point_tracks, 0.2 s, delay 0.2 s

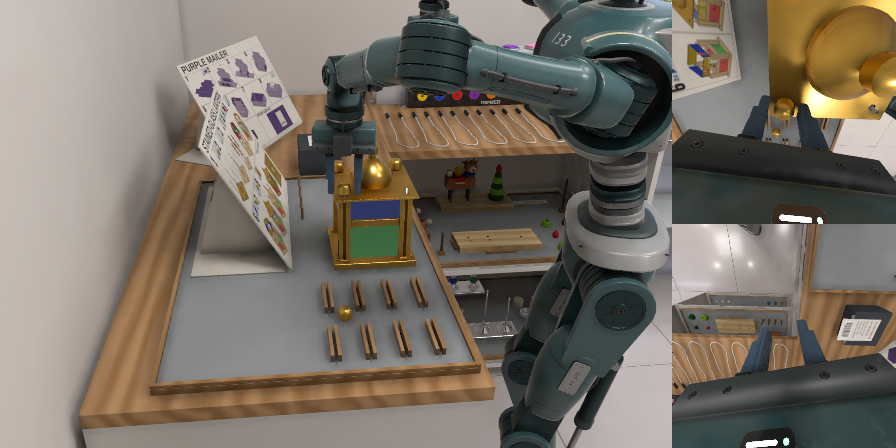R 225 -372 1534, 1 89 46, -94 17 -30, 34. L 15 -68 1180, 0 89 46, 100 4 -8, 36. Base. Camera 665, -1 -89 -46
0: (432.3, 15.0, 1.479)
1: (439.4, 66.1, 1.543)
2: (419.0, 68.2, 1.526)
10: (343.3, 123.0, 1.125)
11: (358.5, 186.3, 1.178)
12: (327.9, 185.2, 1.182)
base: (0.000, 0.000, 0.000)

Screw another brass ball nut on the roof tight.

0: (432.4, 15.0, 1.480)
1: (439.5, 66.1, 1.543)
2: (419.2, 68.2, 1.527)
10: (343.9, 123.0, 1.124)
11: (353.2, 187.8, 1.172)
12: (334.2, 183.8, 1.188)
